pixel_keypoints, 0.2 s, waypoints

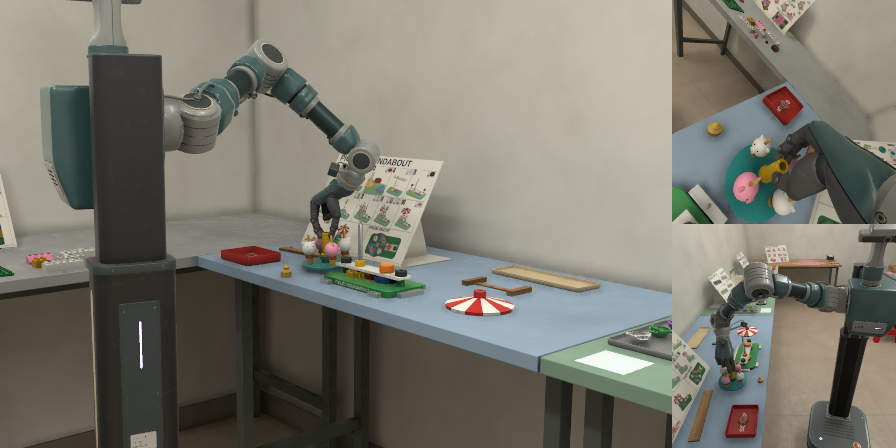R -26 22 2057, 0 99 15, -82 -9 57, 13, tips 15 30 124, 24 57 126, 6 59 126, -10 42 56, -22 41 51. Base. Camera 424, 0 -99 -15

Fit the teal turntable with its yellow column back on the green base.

R493421497497493498490492495t503523492i498489496m499489495r499502499l500501499 B500500500
